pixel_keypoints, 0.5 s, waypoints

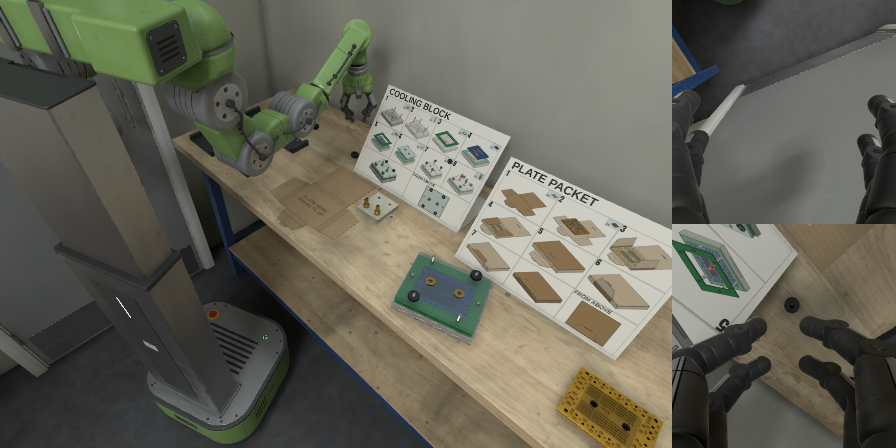R 72 -354 1257, 6 64 77, -100 6 2, 24, tips 19 -20 146, 18 20 147, -18 20 146, -18 -19 147. L -850 -130 1308, 0 71 71, -93 25 -25, 126, tips 18 74 147, 18 -74 147, -18 -74 147, -18 74 147. Base. Camera 832, 0 -70 -71

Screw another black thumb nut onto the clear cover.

R519309562523356556513359551t500500500i500500500m500500500r500500499 L232397500225448500272434500 B500500500
